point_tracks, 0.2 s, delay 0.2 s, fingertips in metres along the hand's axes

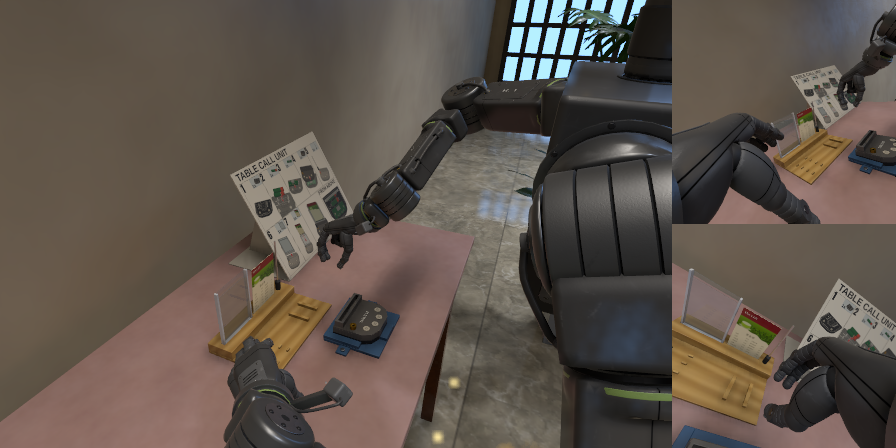R -6 74 869, -17 89 42, -79 -38 49, 25, tips 13 20 104, 20 58 105, 5 58 105, -8 34 55, -18 33 50. L -71 204 571, 22 42 88, 59 66 -46, 81, tips 13 10 103, 18 -89 104, 3 -89 105, -11 -90 102, -24 -88 86. Base. Camera 630, 0 -88 -47
0: (342.2, 206.0, 0.819)
1: (340.6, 263.2, 0.858)
2: (323.6, 254.1, 0.880)
3 thumb: (0.013, 0.020, 0.104)
4 index: (0.020, 0.058, 0.105)
5 middle: (0.005, 0.058, 0.105)
6 ring: (-0.008, 0.034, 0.055)
7 little: (-0.018, 0.033, 0.050)
10: (247.1, 361.0, 0.465)
11: (303.1, 404.4, 0.548)
12: (263.8, 343.3, 0.594)
13 thumb: (0.013, 0.010, 0.103)
14 index: (0.018, -0.089, 0.104)
15 middle: (0.003, -0.089, 0.105)
16 ring: (-0.011, -0.090, 0.102)
17 little: (-0.024, -0.088, 0.086)
base: (0.000, 0.000, 0.000)

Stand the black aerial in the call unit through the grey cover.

0: (308.9, 176.5, 0.847)
1: (299.8, 233.9, 0.876)
2: (288.4, 223.9, 0.905)
4 index: (0.020, 0.058, 0.106)
6 ring: (-0.008, 0.033, 0.055)
10: (246.9, 361.1, 0.465)
11: (302.8, 404.5, 0.548)
12: (263.7, 343.3, 0.594)
